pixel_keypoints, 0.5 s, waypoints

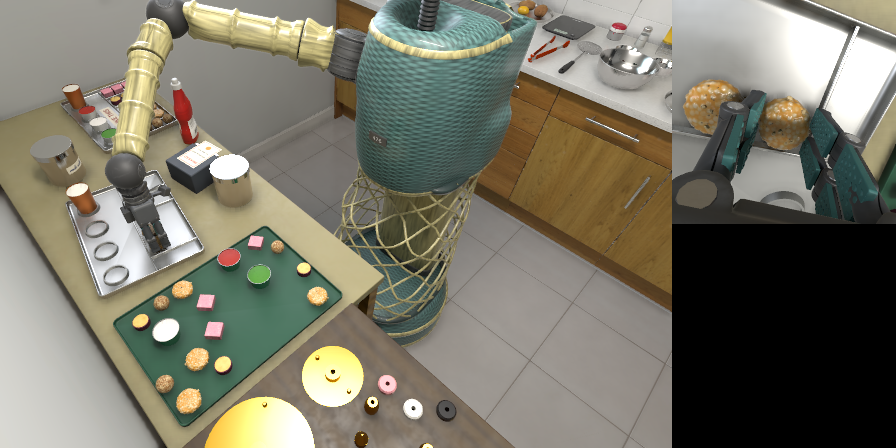R -502 40 1158, 3 72 69, 57 56 -60, 46. Base. Camera 938, 2 -67 -74

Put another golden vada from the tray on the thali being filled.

R307474504318511506326533502 B500500500
